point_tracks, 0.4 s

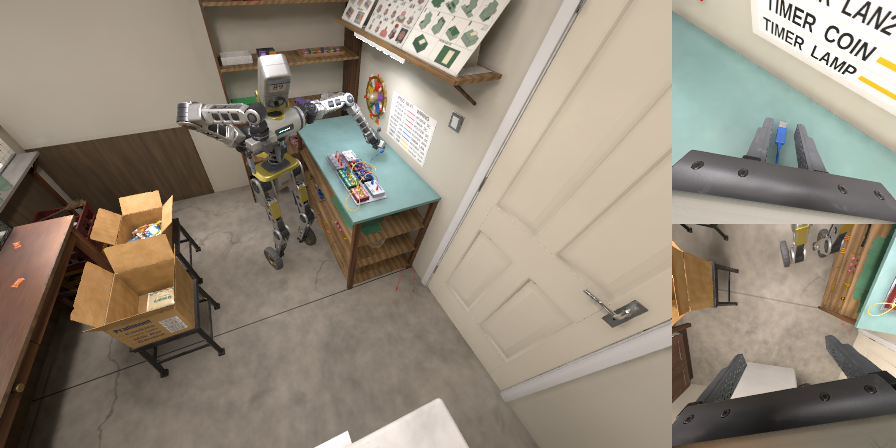R -282 -242 1057, -2 68 73, 71 -51 49, 110. L 346 -580 1950, 50 3 87, 73 52 -44, 31. Base. Camera 1882, 2 -68 -73
0: (259.9, 136.2, 0.969)
1: (251.7, 170.1, 1.025)
2: (278.5, 157.3, 1.089)
10: (375.3, 140.8, 1.846)
11: (383.9, 146.9, 1.939)
12: (378.4, 144.3, 1.962)
base: (0.000, 0.000, 0.000)

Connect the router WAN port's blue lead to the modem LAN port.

0: (260.0, 136.3, 0.969)
1: (251.8, 170.1, 1.025)
2: (278.6, 157.3, 1.089)
10: (374.8, 142.7, 1.859)
11: (383.5, 148.7, 1.950)
12: (378.1, 146.2, 1.973)
